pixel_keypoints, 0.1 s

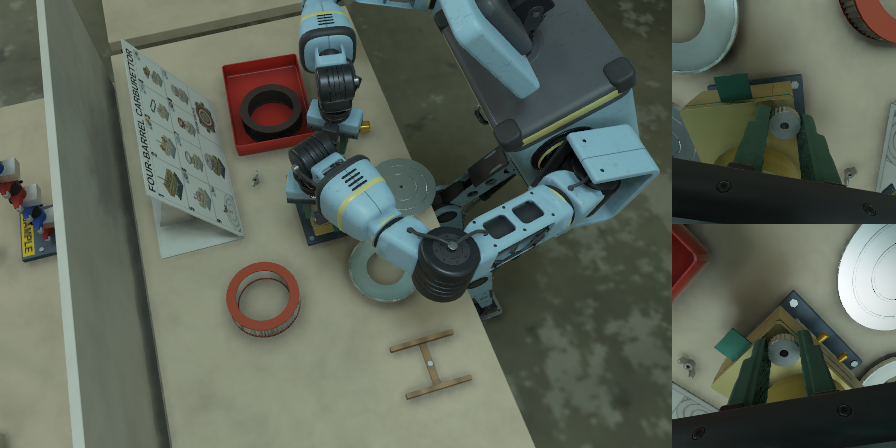R -2 -175 1353, 0 48 88, 96 23 -13, 26. L -40 -24 1270, 0 47 88, -100 -6 3, 26. Base. Camera 1236, -1 -48 -88

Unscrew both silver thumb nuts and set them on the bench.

R499327493493377493506381494 L478434492473479492488481492 B500500500
